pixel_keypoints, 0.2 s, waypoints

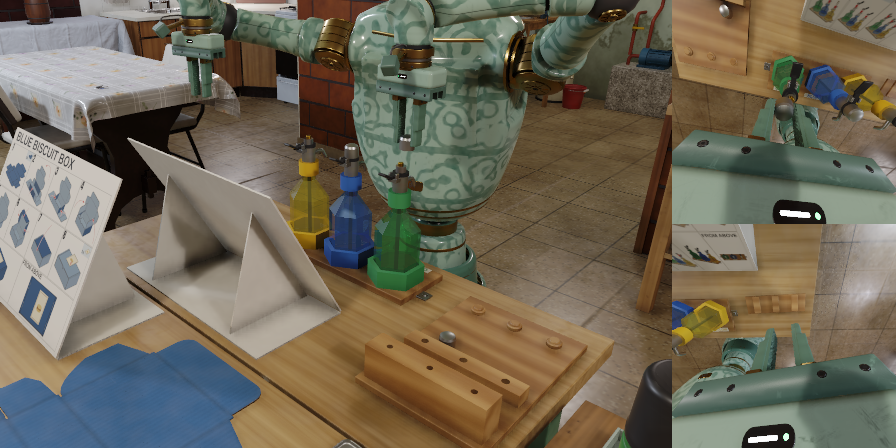R -295 -292 1313, -2 91 41, -85 -23 47, 22. L 123 -150 1034, -1 91 41, -72 -29 63, 26. Base. Camera 590, 1 -91 -42

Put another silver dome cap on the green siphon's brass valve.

R361214500372301500358297500 L568272513556372510573378516 B500500500
